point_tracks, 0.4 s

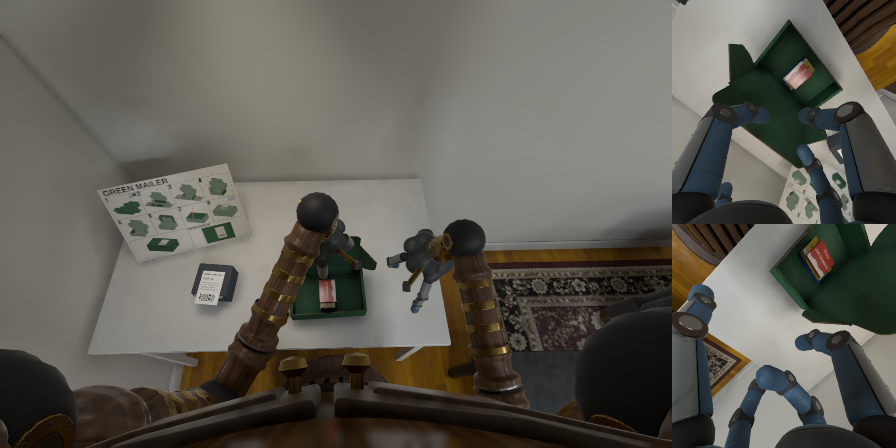R 206 113 927, -19 29 94, -7 -96 28, 82, tips 0 -125 172, 35 0 179, 1 -24 123, -35 0 179. L -38 75 897, -1 34 94, 7 94 -34, 161, tips 0 42 179, 42 0 179, 0 -138 162, -43 0 179. Base. Camera 1139, 0 -48 -88
0: (426.6, 254.3, 0.815)
1: (409.9, 280.8, 0.913)
2: (405.3, 245.4, 0.942)
3: (0.000, -0.125, 0.172)
4: (0.035, 0.000, 0.179)
5: (0.001, -0.024, 0.123)
6: (-0.035, 0.000, 0.179)
10: (319.6, 237.2, 0.784)
11: (323.0, 283.1, 0.866)
12: (319.3, 219.6, 0.928)
13: (0.000, 0.042, 0.179)
14: (0.042, 0.000, 0.179)
15: (0.000, -0.138, 0.162)
16: (-0.043, 0.000, 0.179)
base: (0.000, 0.000, 0.000)

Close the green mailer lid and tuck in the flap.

0: (426.6, 254.2, 0.814)
1: (409.9, 280.7, 0.912)
2: (405.2, 245.4, 0.941)
3: (0.000, -0.109, 0.179)
5: (0.000, -0.006, 0.150)
10: (319.7, 237.3, 0.784)
11: (323.0, 283.2, 0.866)
12: (319.3, 219.6, 0.927)
13: (0.000, 0.043, 0.179)
15: (0.000, -0.139, 0.161)
